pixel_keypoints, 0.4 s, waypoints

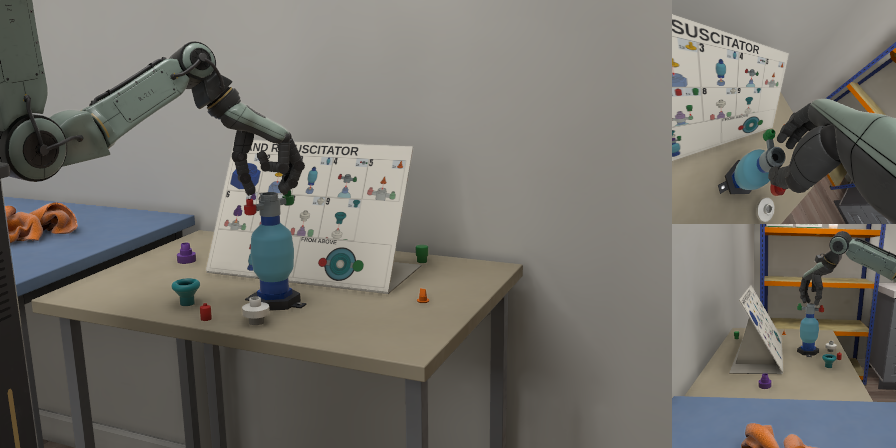R -130 -73 1616, 4 97 25, 99 -8 15, 43, tips 19 25 148, 31 87 150, 8 87 149, -13 48 80. Base. Camera 1328, -4 -97 -25

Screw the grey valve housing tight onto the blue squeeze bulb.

R428345501415438512447441489t500498500i500502500m500503500r500500501
